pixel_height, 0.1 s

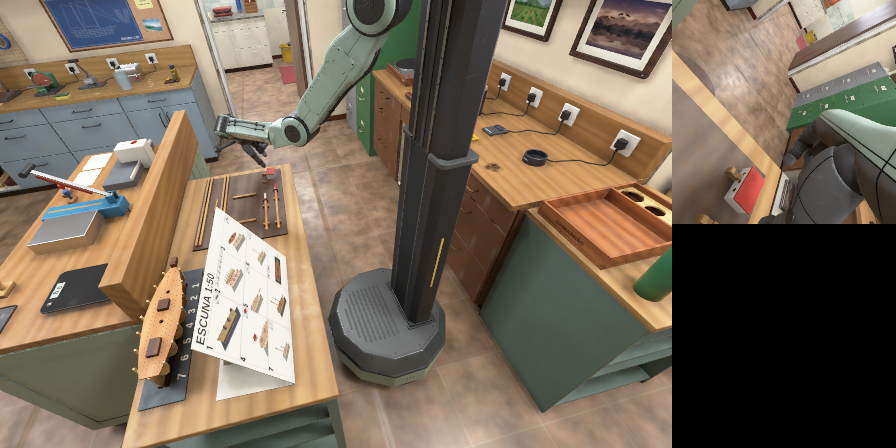R -372 689 1188, 43 90 4, -10 1 99, 46, tips 19 12 149, 20 101 150, 8 53 89, -14 48 80. Base. Camera 796, -5 68 73, 100 7 0

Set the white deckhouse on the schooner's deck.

R265162082501502501501t499500500i500500500m500500500r500500500
